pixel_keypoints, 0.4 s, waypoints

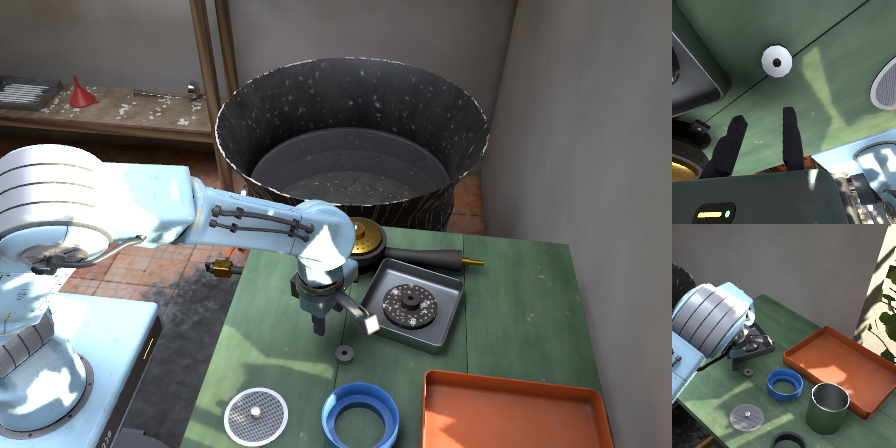R -23 157 881, 0 74 67, -52 57 -63, 44. Camera 759, 0 -74 -67

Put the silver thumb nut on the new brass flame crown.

R500612480512669481487711483
